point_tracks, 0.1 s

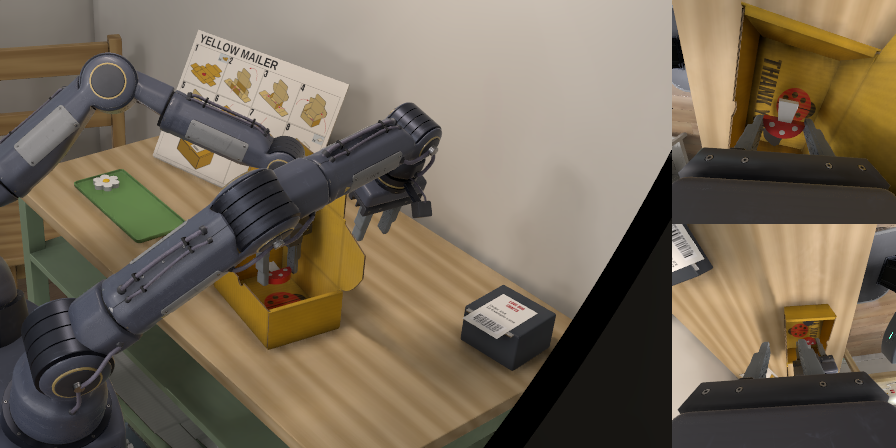R 59 7 1780, -25 65 72, -84 23 -49, 40. L -104 85 1946, -7 86 51, 75 -29 59, 56. Base. Camera 1161, 7 -86 -51
0: (391.5, 177.9, 1.693)
1: (385.8, 223.3, 1.795)
2: (355.5, 231.8, 1.765)
10: (279.6, 212.7, 1.885)
11: (293.3, 263.8, 1.969)
12: (260.0, 277.5, 1.924)
base: (0.000, 0.000, 0.000)

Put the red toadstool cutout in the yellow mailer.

0: (391.3, 177.7, 1.693)
1: (385.7, 223.2, 1.795)
2: (355.4, 231.7, 1.765)
10: (278.7, 230.4, 1.903)
11: (290.5, 281.1, 1.984)
12: (261.6, 293.2, 1.945)
base: (0.000, 0.000, -0.001)
